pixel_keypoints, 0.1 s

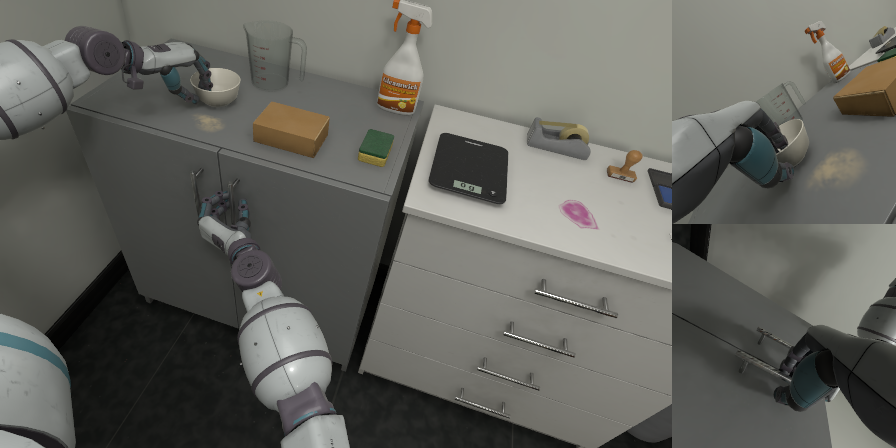R -242 -48 1014, 13 -66 74, -98 -18 1, 14, tips 22 40 153, 30 74 155, 6 75 155. L -334 -323 1044, 20 40 89, -64 74 -19, 16, tips 21 -39 153, 30 -74 155, 6 -77 154. Camera 1450, 10 -69 -72

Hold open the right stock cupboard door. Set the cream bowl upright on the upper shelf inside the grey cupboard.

R381520500403469500393467500t500505500i500494500m500495500 L337246500359307501367296499t500496500i500507499m500505500
